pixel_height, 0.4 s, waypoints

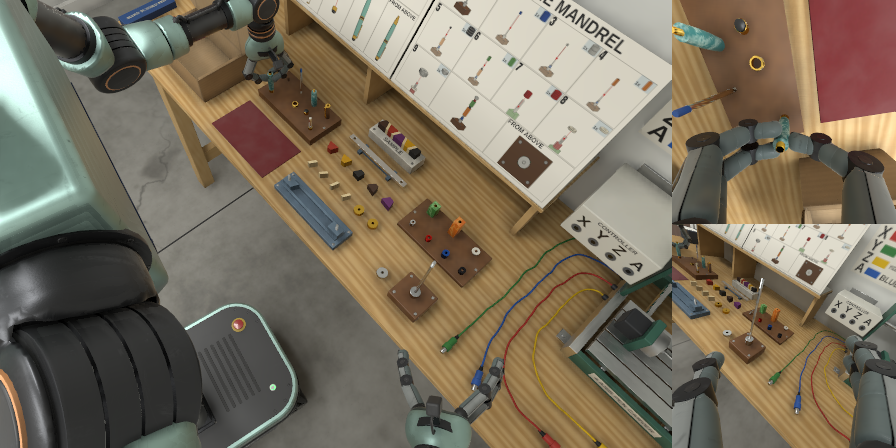R 209 732 116, 34 36 87, 90 -39 -19, 126, tips 0 -75 146, 12 74 147, -12 74 147. L -129 860 822, 2 100 6, -89 4 -45, 5, tips 0 12 129, 12 -10 131, -12 -10 131. Base. Camera 927, 4 90 44, 100 -4 0

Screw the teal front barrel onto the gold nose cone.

R448364194500500500500 L269078069503406498495t500498499i500503498m500503498 B500500500
